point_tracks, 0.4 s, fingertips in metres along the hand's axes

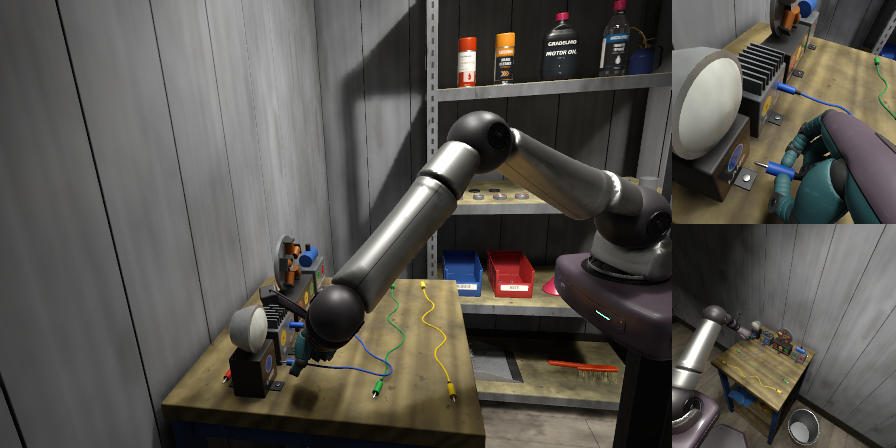R -72 260 735, -38 86 34, 17 -30 94, 0, tips 18 35 106, 19 56 108, 6 44 65, -10 40 58, -21 40 52. Base. Camera 498, -7 -96 -29
0: (319.9, 314.3, 0.694)
1: (294.1, 369.2, 0.726)
2: (297.0, 362.3, 0.745)
3 thumb: (0.018, 0.035, 0.106)
4 index: (0.019, 0.056, 0.108)
5 middle: (0.006, 0.044, 0.065)
6 ring: (-0.010, 0.040, 0.058)
7 little: (-0.021, 0.040, 0.052)
base: (0.000, 0.000, 0.000)

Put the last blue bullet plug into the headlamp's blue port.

0: (316.7, 320.6, 0.693)
1: (290.7, 374.2, 0.727)
2: (294.2, 367.2, 0.746)
3 thumb: (0.019, 0.044, 0.101)
4 index: (0.020, 0.047, 0.103)
5 middle: (0.006, 0.044, 0.063)
6 ring: (-0.010, 0.041, 0.056)
7 little: (-0.021, 0.042, 0.051)
